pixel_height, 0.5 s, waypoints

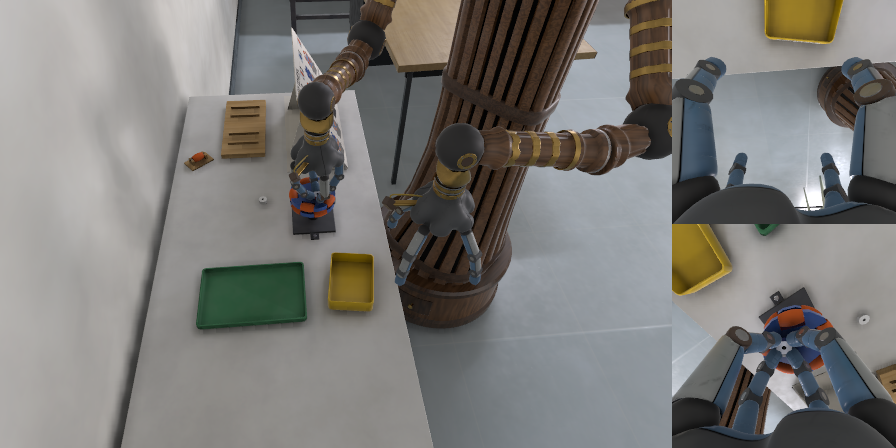R -33 867 882, 0 100 1, -31 -1 95, 17, tips 0 -19 178, 19 0 178, 0 18 178, -17 0 177. L 223 794 637, 0 100 0, -72 0 69, 195, tips 0 110 179, 110 0 179, 0 -110 179, -110 0 179. Base. Camera 991, 1 75 66, 100 -2 0

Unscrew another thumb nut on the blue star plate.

R317191125500396499485t500511494i481500489m500481488r518501489 L431247197 B500500500
